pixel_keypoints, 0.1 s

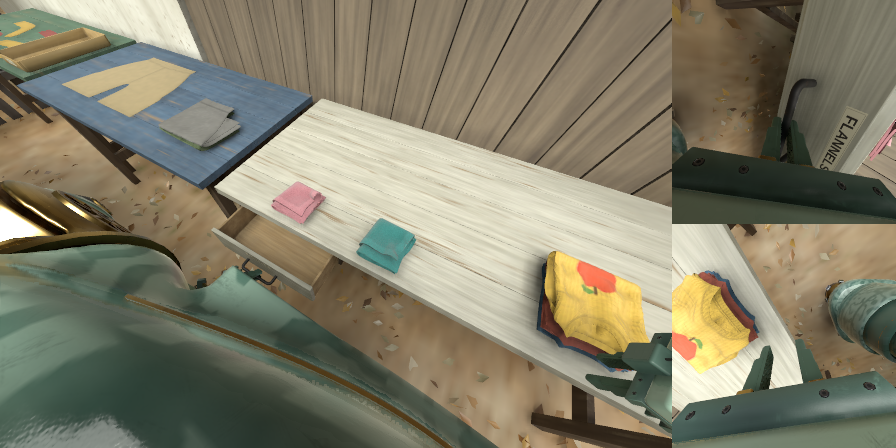R 432 237 360, 7 45 89, -73 63 -27, 32. L -260 167 737, 43 -18 88, 32 -89 -34, 10. Base. Head 32 56. Camera 1373, 0 -56 -83

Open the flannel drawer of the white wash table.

R865740497772699498759738498 L381610478415581484414587480 B500500500
